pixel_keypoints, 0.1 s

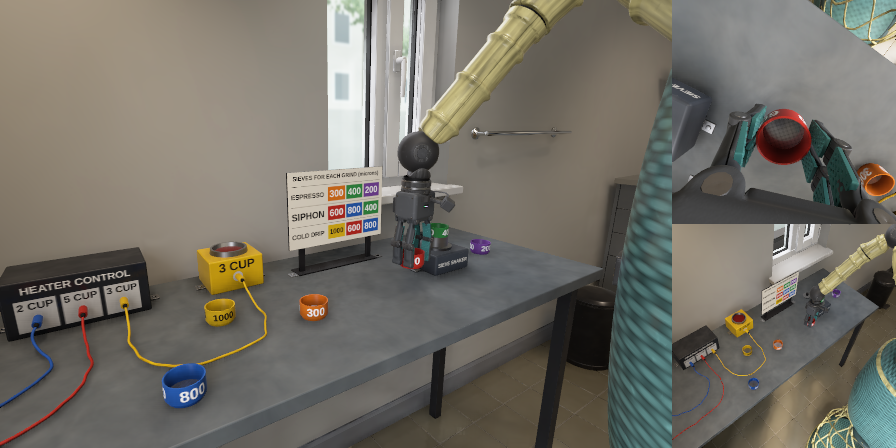R 173 70 866, -1 97 25, -70 17 -70, 56. Base. Camera 376, 0 -97 -24

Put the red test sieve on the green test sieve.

R584444539588514533574522543 B500500500
